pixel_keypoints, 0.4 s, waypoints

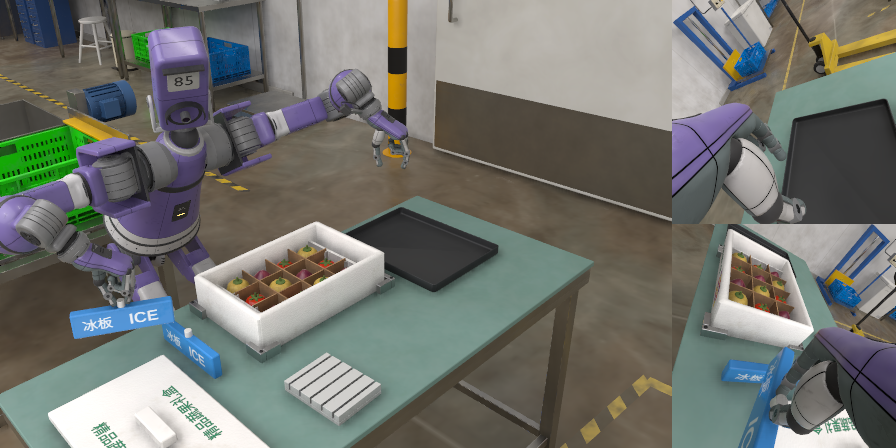R -435 152 1361, 4 89 45, 97 -14 19, 3, tips 15 34 124, 17 59 126, 7 44 63, -10 42 56. L 146 -160 1767, 3 89 46, -95 -11 28, 31, tips 15 -15 124, 15 -79 125, 6 -43 74, -10 -40 66. Base. Camera 905, -4 -89 -46

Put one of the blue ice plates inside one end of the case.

R309512519315589520323588516t502515494i502484494m500501499r500500500 L554342500t500500499i500500500m500500500r500500500 B500500500
